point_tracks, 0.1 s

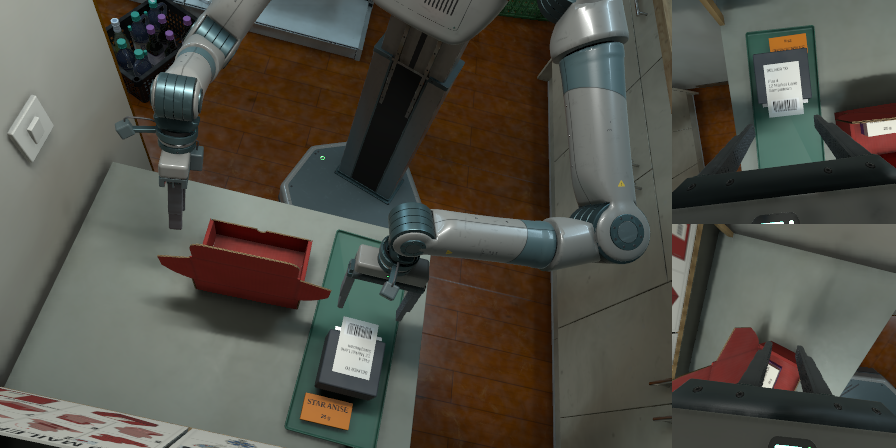R -315 -20 962, -21 73 65, -12 -68 72, 44. L 71 167 976, -20 61 77, -97 -23 -6, 110. Base. Camera 1909, 15 -43 -89
0: (176.2, 164.2, 0.884)
1: (174.3, 224.0, 0.939)
2: (178.0, 202.4, 0.986)
10: (386.5, 274.3, 0.884)
11: (338.8, 298.8, 0.972)
12: (400.9, 313.1, 0.980)
base: (0.000, 0.000, 0.000)

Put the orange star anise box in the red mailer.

0: (176.2, 164.2, 0.884)
1: (174.3, 223.9, 0.939)
2: (178.0, 202.4, 0.986)
10: (374.4, 306.2, 0.856)
11: (326.6, 328.8, 0.944)
12: (390.7, 343.3, 0.951)
